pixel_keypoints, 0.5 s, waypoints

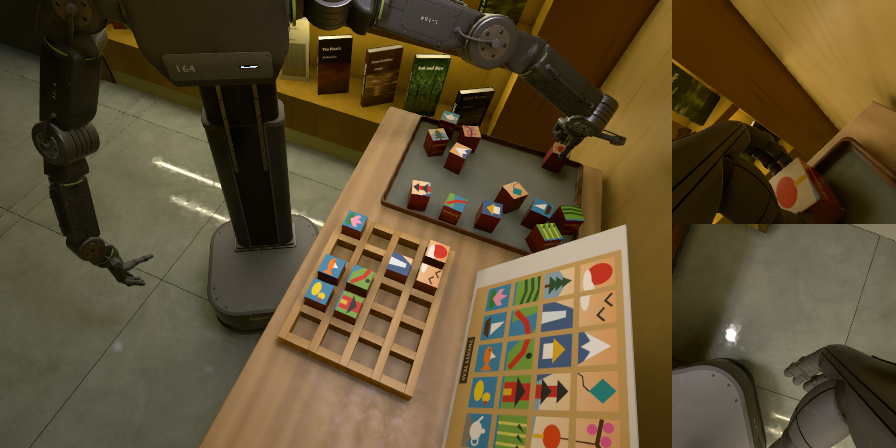R -568 137 1176, 60 -2 80, -43 84 34, 81, tips 13 -10 103, 18 89 104, 3 90 105, -11 90 102, -24 88 86. L 589 -193 1024, -5 58 81, -45 71 -54, 42, tips 13 -11 105, 20 -65 105, 5 -65 105, -8 -34 55, -18 -33 50. Base. Camera 1608, 4 -58 -81

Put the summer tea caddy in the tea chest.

R267574500315547500306587500t500500500i500500500r500500500 L758306407726377421732363411t502480497i499511499m500510498r500500496l501500496 B500500500
